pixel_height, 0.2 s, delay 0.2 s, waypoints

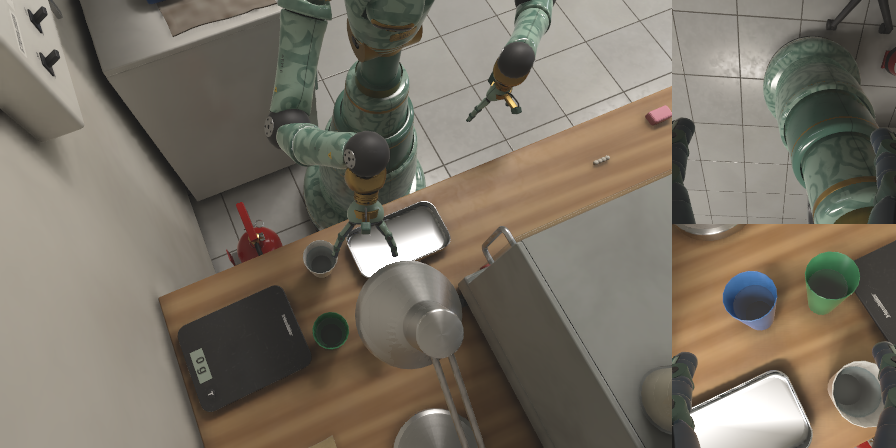R 42 751 218, 1 76 -64, -100 0 -2, 83, tips 0 -50 96, 0 49 97. L 339 923 600, 0 100 0, -92 0 -40, 83, tips 0 50 96, 0 -49 97. Camera 941, -1 94 34, 100 1 0

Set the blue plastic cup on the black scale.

R364251190t500500500i500500500 L488110017
